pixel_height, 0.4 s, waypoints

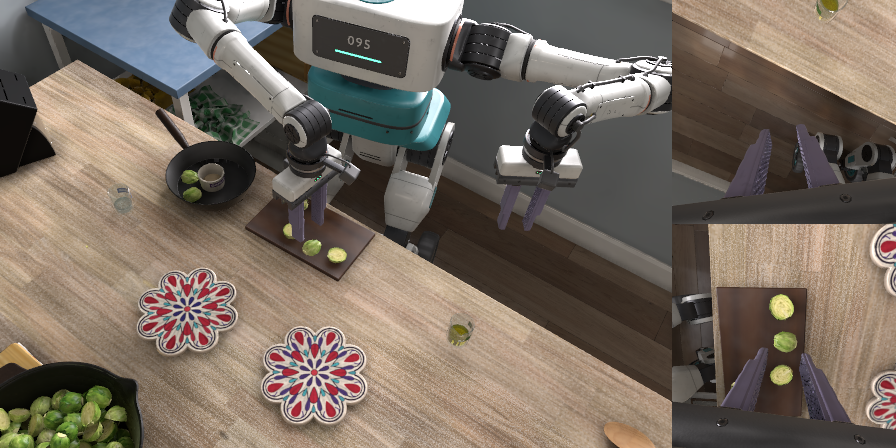R -29 906 735, -1 100 1, -66 0 -75, 44. L 352 851 711, 0 100 0, -100 0 4, 35. Base. Camera 978, 2 77 63, 100 -3 0

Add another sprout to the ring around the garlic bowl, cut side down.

R311235052499502499500 L514220127500500500500 B500500500
